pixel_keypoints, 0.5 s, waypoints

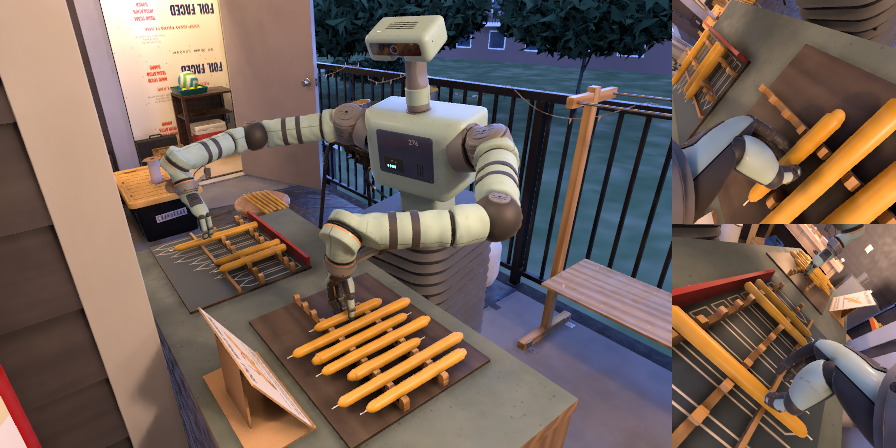R -366 20 1243, 0 83 56, 56 47 -69, 26, tips 12 20 104, 19 58 106, 3 59 105. L 24 186 929, 26 96 9, 49 -5 -87, 15, tips 12 -25 104, 17 -53 105, 4 -54 105. Base. Camera 1468, -4 -90 -44

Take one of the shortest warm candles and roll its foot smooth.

R402442440394495439404510435t500499500i499501500m501501500 L494525495511608505505607491t502482494i499513495m500507498 B500500500
